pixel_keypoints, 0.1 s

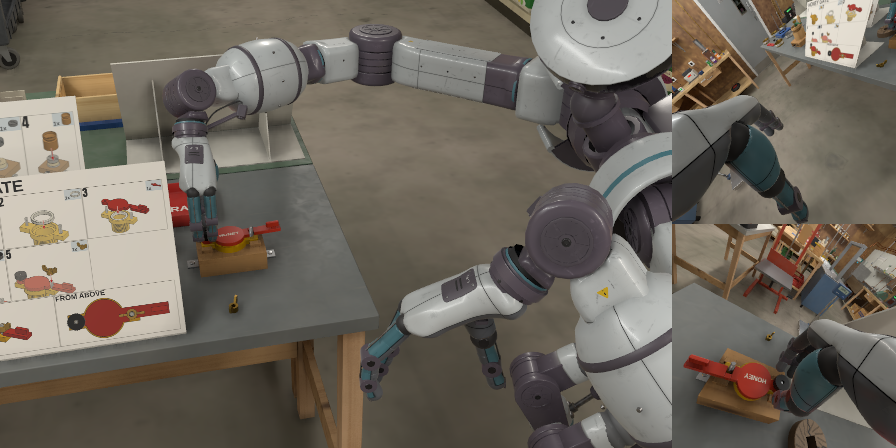R -249 3 1515, -1 86 51, 8 51 -86, 32, tips 21 32 154, 34 84 155, 9 84 155. L 117 179 928, 0 84 55, 100 0 1, 119, tips 21 14 152, 30 -130 154, 6 -130 154. Base. Camera 925, 0 -83 -55

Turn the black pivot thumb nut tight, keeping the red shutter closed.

R363418498365492497375510502t500500500m500500500 L606606499656726500539726500 B500500500
